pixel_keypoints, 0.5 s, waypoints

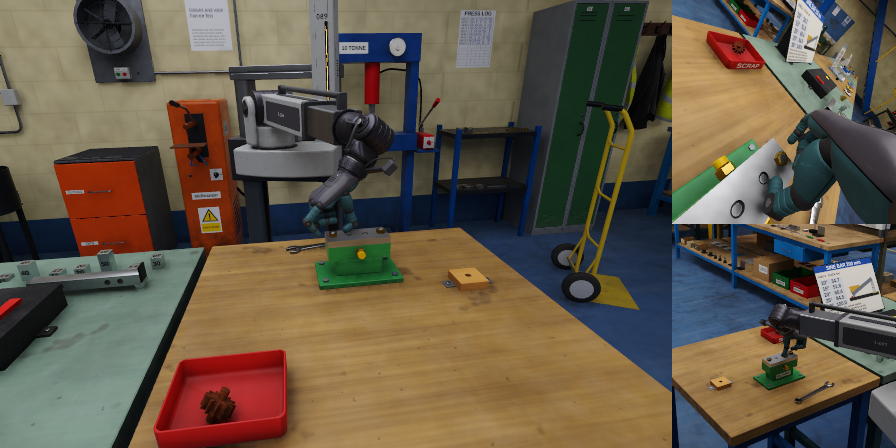R -10 25 773, 2 93 36, -89 18 -41, 30, tips 16 13 107, 16 79 106, 6 36 86, -8 31 77, -18 31 69. Base. Camera 394, -2 -93 -36

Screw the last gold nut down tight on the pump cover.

R495407493511492471493497470t500501499i501500500m500499500l500501501 B500500500
